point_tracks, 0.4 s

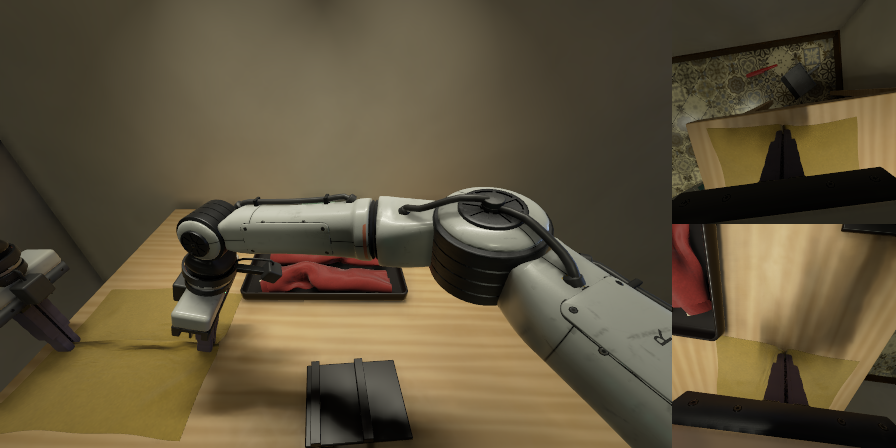R -232 211 462, -30 79 54, 1 56 -83, 2. L -487 213 466, 0 82 57, -2 -57 82, 2. Base. Head 0 34. Camera 453, 0 -82 -57
0: (208.0, 298.3, 0.398)
1: (208.1, 335.1, 0.471)
2: (203.1, 346.7, 0.453)
10: (19.1, 296.9, 0.398)
11: (70.3, 335.2, 0.475)
12: (60.0, 346.7, 0.457)
base: (0.000, 0.000, 0.000)
head: (0.000, 0.601)

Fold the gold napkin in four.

0: (202.7, 286.0, 0.381)
1: (203.4, 326.8, 0.454)
2: (198.6, 337.4, 0.437)
10: (5.8, 285.1, 0.382)
11: (60.3, 327.4, 0.458)
12: (50.2, 338.0, 0.441)
head: (0.001, 0.603)
